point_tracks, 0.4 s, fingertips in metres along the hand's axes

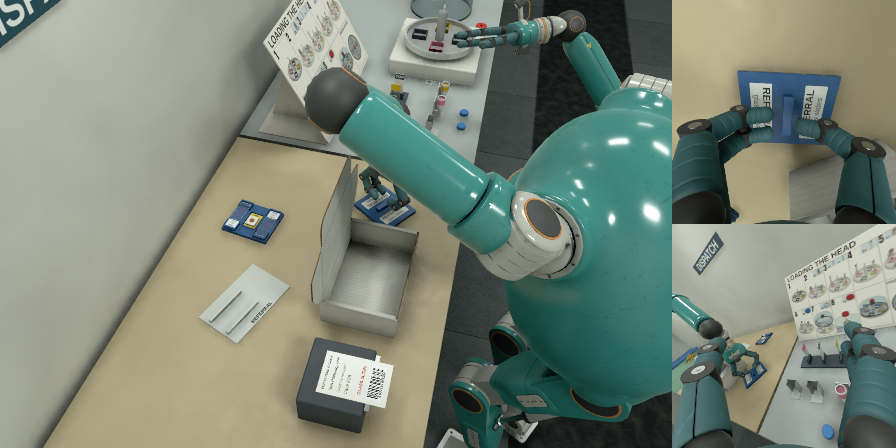R 321 -425 1299, -98 18 -7, -13 -38 92, 126, tips 0 -75 146, 12 74 147, -12 74 147. L 108 -52 1250, 0 65 76, 65 57 -50, 20, tips 0 19 129, 12 -18 130, -12 -18 131. Base. Camera 925, 0 -66 -75
0: (521.9, 32.9, 1.307)
1: (484.4, 43.3, 1.232)
2: (462.0, 38.5, 1.366)
3 thumb: (0.000, -0.075, 0.146)
4 index: (0.012, 0.074, 0.147)
5 middle: (-0.012, 0.074, 0.147)
10: (386.9, 160.2, 1.159)
11: (389.6, 204.7, 1.240)
12: (377.1, 194.7, 1.260)
13 thumb: (0.000, 0.019, 0.129)
14 index: (0.012, -0.018, 0.130)
15 middle: (-0.012, -0.018, 0.131)
base: (0.000, 0.000, 0.000)

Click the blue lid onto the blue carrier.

0: (521.9, 32.8, 1.306)
1: (484.4, 43.2, 1.231)
2: (462.0, 38.5, 1.365)
10: (387.1, 166.9, 1.168)
11: (389.8, 210.5, 1.249)
12: (377.4, 200.5, 1.269)
13 thumb: (0.000, 0.020, 0.129)
15 middle: (-0.012, -0.018, 0.130)
